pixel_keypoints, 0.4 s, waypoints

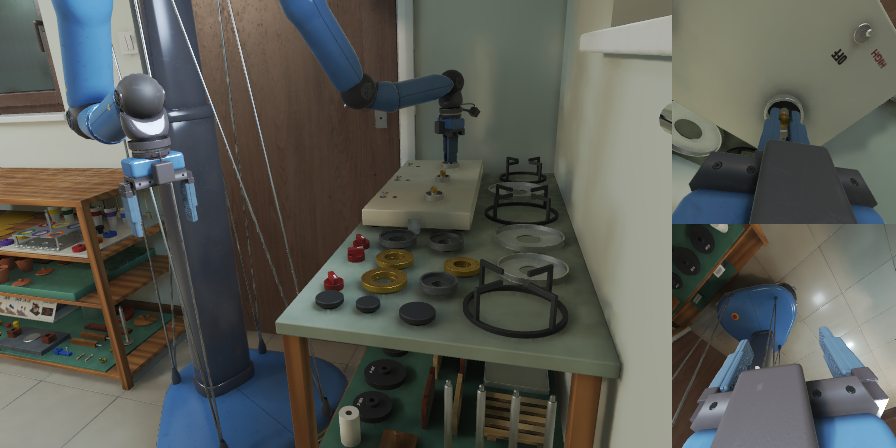R -314 -4 870, 7 94 32, -73 27 -63, 94. L 355 -206 1471, 7 95 32, -20 -30 93, 15. Base. Camera 384, -7 -94 -32

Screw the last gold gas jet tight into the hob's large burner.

R317399500 L613341500613399495612401505 B500500500
